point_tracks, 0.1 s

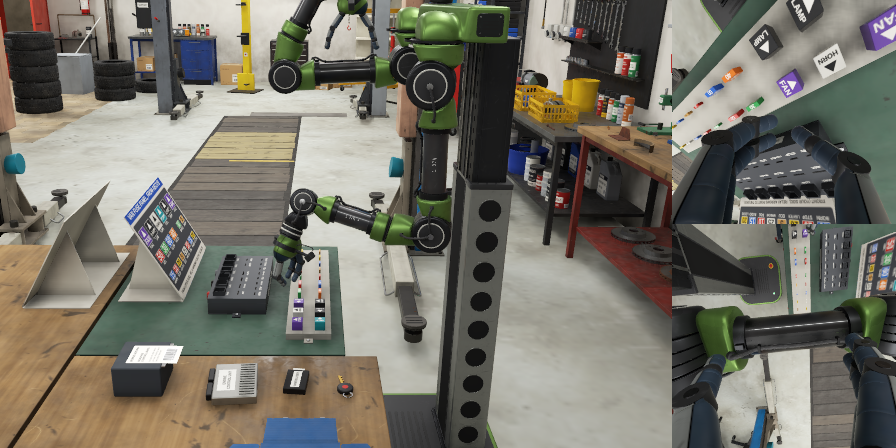R 47 -545 1972, -1 94 34, -100 0 -3, 126, tips 0 -75 146, 12 74 147, -12 74 147. L -136 153 1829, -5 80 60, -60 46 -66, 15, tips 0 17 145, 12 -15 147, -12 -15 147. Base. Camera 1647, 2 -94 -33
0: (351.5, 1.3, 1.932)
1: (374.7, 43.5, 1.974)
2: (326.5, 42.9, 1.970)
3: (0.000, -0.075, 0.146)
4: (0.012, 0.074, 0.147)
5: (-0.012, 0.074, 0.147)
10: (286.6, 244.0, 1.757)
11: (282.4, 280.6, 1.818)
12: (290.6, 274.1, 1.841)
13: (0.000, 0.017, 0.145)
14: (0.012, -0.015, 0.147)
15: (-0.012, -0.015, 0.147)
base: (0.000, 0.000, 0.000)

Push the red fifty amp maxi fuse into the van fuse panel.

0: (351.4, 1.3, 1.932)
1: (374.7, 43.4, 1.974)
2: (326.5, 42.9, 1.970)
10: (287.4, 239.4, 1.788)
11: (284.3, 276.3, 1.845)
12: (294.1, 271.1, 1.864)
14: (0.012, -0.016, 0.147)
15: (-0.012, -0.016, 0.147)
